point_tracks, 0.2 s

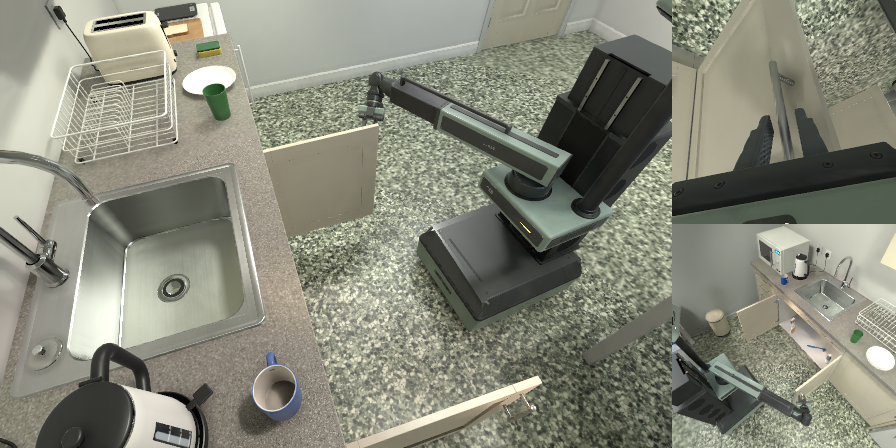R 132 -369 1586, -20 97 12, 95 22 -22, 30. Camera 1473, -4 -61 -79
0: (370.6, 112.3, 1.572)
1: (359.4, 138.7, 1.592)
2: (370.4, 140.6, 1.581)

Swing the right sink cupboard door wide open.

0: (370.7, 112.3, 1.571)
1: (359.5, 138.7, 1.591)
2: (370.4, 140.6, 1.580)
